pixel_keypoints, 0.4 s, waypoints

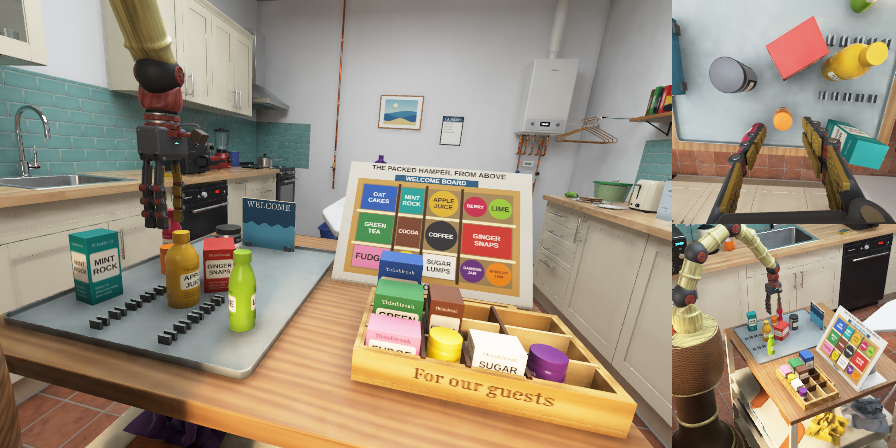R -355 -18 675, -6 97 22, -12 21 -97, 59. Base. Camera 288, 7 -97 -22

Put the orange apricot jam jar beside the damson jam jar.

R331438523346514522322528525 B500500500
